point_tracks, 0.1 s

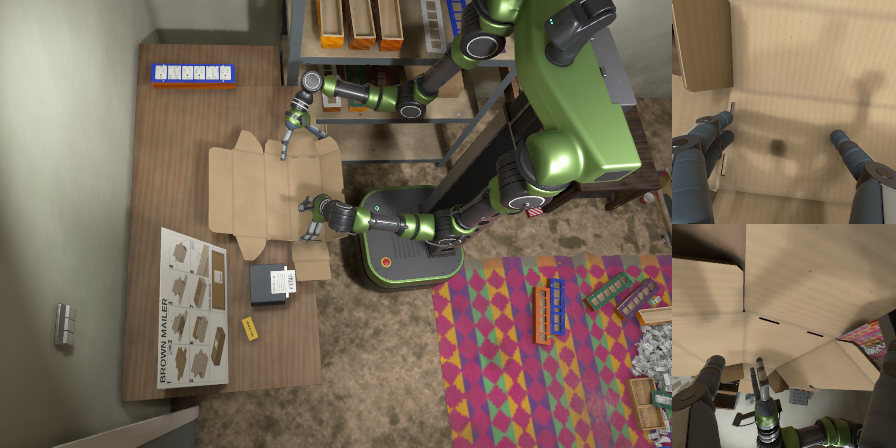R -120 -257 1686, 10 87 48, 84 -33 43, 126, tips 0 -75 145, 12 104 128, -12 109 123. L -107 -10 1633, -52 34 78, -11 -94 33, 107, tips 0 61 146, 12 -63 147, -12 -63 147. Base. Camera 2367, 13 -31 -94
0: (296.3, 116.4, 1.629)
1: (282.5, 155.4, 1.655)
2: (318.7, 144.4, 1.718)
3: (0.000, -0.075, 0.145)
4: (0.012, 0.104, 0.128)
5: (-0.012, 0.109, 0.123)
10: (321.2, 207.0, 1.538)
11: (302.0, 202.8, 1.654)
12: (305.3, 237.6, 1.611)
13: (0.000, 0.061, 0.146)
14: (0.012, -0.063, 0.147)
15: (-0.012, -0.063, 0.147)
base: (0.000, 0.000, 0.000)

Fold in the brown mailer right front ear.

0: (290.3, 120.7, 1.598)
1: (276.4, 160.3, 1.628)
2: (313.2, 148.2, 1.691)
3: (0.000, -0.076, 0.145)
4: (0.012, 0.103, 0.128)
5: (-0.012, 0.096, 0.135)
10: (320.7, 208.3, 1.550)
11: (302.1, 205.9, 1.663)
12: (305.2, 236.6, 1.626)
13: (0.000, 0.062, 0.146)
14: (0.012, -0.062, 0.147)
15: (-0.012, -0.043, 0.150)
base: (0.000, 0.000, 0.001)
